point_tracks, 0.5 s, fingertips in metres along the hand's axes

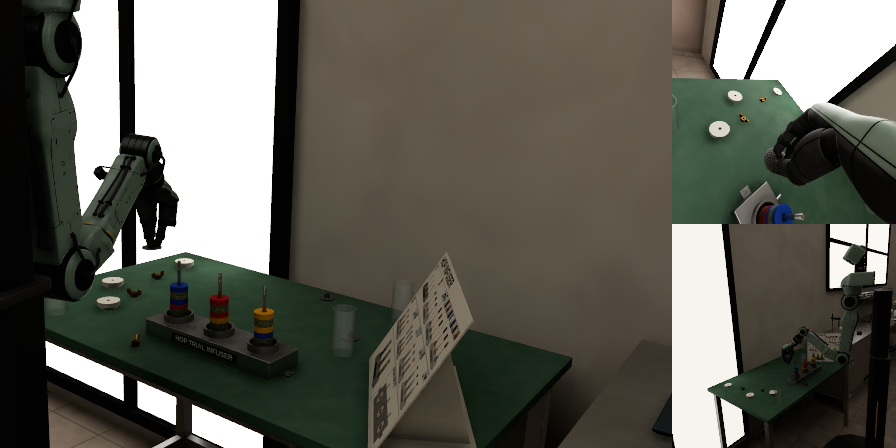R -437 36 1707, -6 97 25, 11 -24 96, 1, tips 19 45 148, 31 71 151, 7 59 149, -13 52 67. Base. Camera 660, 5 -97 -23
0: (151.7, 188.9, 1.677)
1: (150.2, 239.3, 1.697)
2: (153.4, 237.0, 1.717)
3 thumb: (0.019, 0.045, 0.148)
4 index: (0.031, 0.071, 0.151)
5 middle: (0.007, 0.059, 0.149)
6 ring: (-0.013, 0.052, 0.067)
base: (0.000, 0.000, 0.000)

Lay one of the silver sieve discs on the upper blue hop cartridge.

0: (178.7, 194.2, 1.624)
1: (177.0, 246.2, 1.643)
2: (179.8, 243.9, 1.663)
3 thumb: (0.022, 0.055, 0.145)
4 index: (0.029, 0.061, 0.147)
5 middle: (0.007, 0.058, 0.148)
